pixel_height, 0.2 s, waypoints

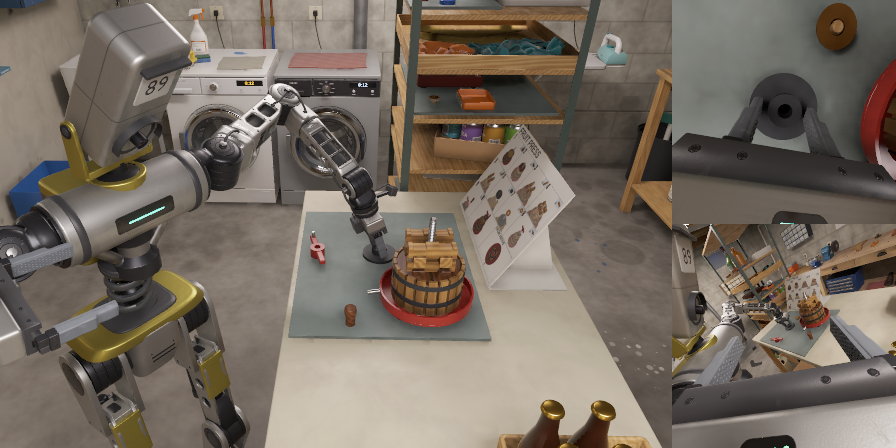R -321 423 546, 69 7 72, 68 25 -69, 110. L 108 802 1176, 29 95 9, 32 0 -95, 53. Base. Camera 836, 0 53 85, 100 0 0

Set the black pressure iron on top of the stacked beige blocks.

R084279413 L377245035500500500460 B500500500
